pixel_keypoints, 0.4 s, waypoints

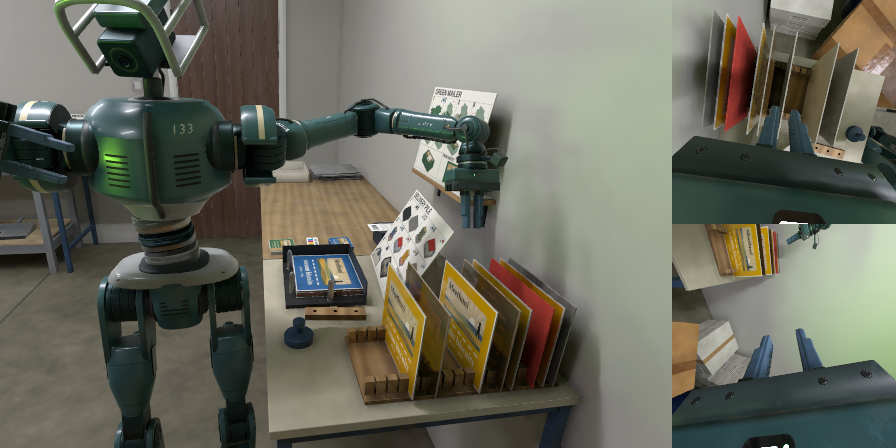R -374 -84 565, 94 28 20, 30 -95 -10, 33. L 308 -2 948, -1 100 0, -99 -1 -15, 15. Base. Camera 651, 4 -94 -34

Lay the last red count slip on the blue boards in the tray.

R133363500 L673451532667528532681527533 B500500500
